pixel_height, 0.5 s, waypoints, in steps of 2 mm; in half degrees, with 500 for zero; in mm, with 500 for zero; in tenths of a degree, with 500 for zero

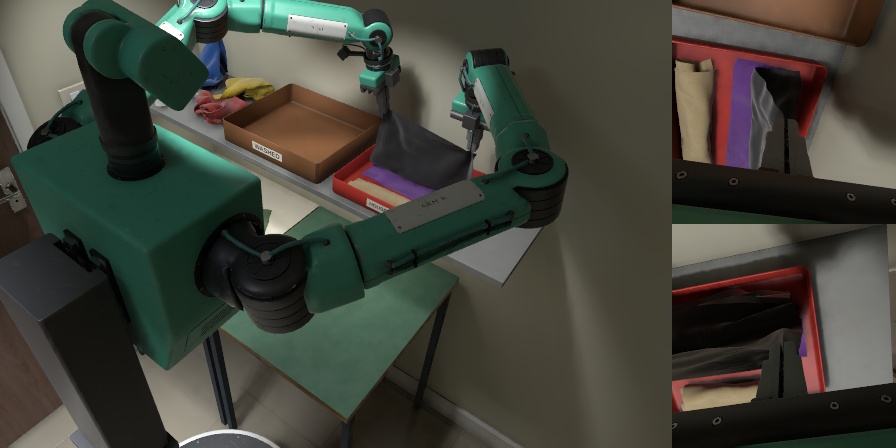R 341 628 1016, 12 98 17, 80 1 -60, 2. L 142 616 1165, 20 97 12, 57 -21 79, 2. Base. Camera 1960, 2 66 75, 100 -3 0

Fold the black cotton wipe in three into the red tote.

R478142659504500497498 L390107663508498494498 B500500500
